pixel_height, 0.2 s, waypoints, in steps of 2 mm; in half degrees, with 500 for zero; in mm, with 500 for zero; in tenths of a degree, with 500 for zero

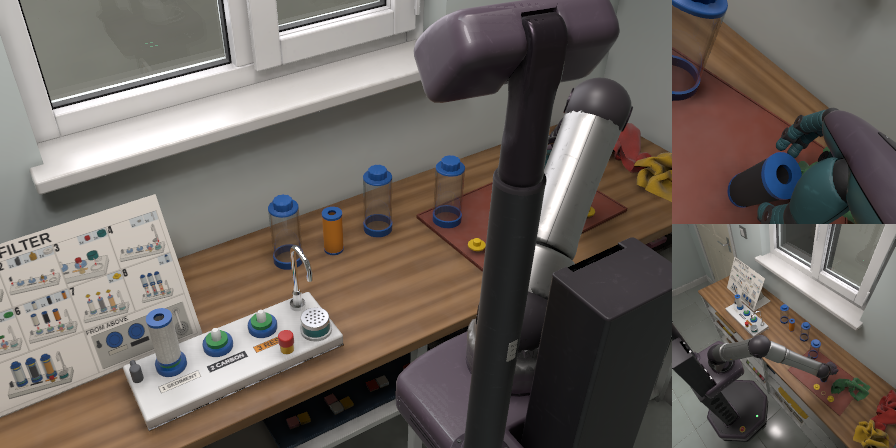R 417 960 1394, 0 100 0, -48 -1 88, 56, tips 15 11 124, 24 82 125, 7 82 125, -10 40 66, -21 39 60. Base. Camera 1868, -2 61 79, 100 4 0

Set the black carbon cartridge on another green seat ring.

R531179454500500500491t500504500i500496500m500496500l499500499 B500500500
